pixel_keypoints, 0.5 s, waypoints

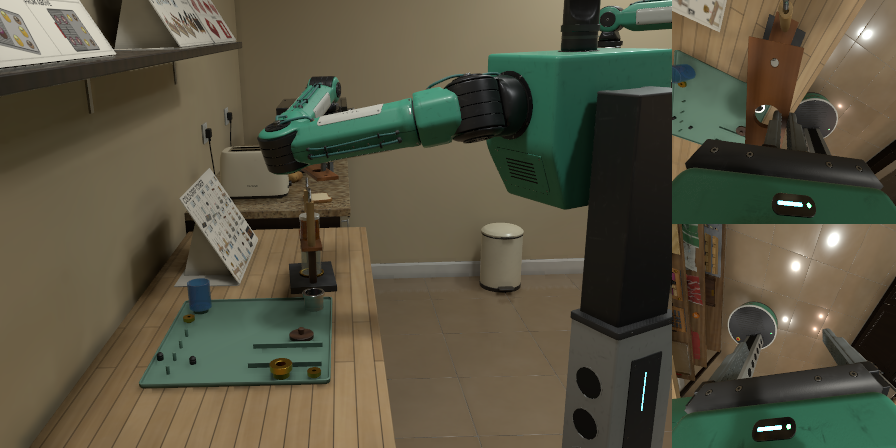R 760 -361 1854, 3 96 28, 90 -15 42, 110. L -24 -150 1771, 4 96 27, 95 -11 27, 9. Camera 1555, -3 -96 -29

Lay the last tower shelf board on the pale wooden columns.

R769244500749311500782306500 L503352536507415534501416538
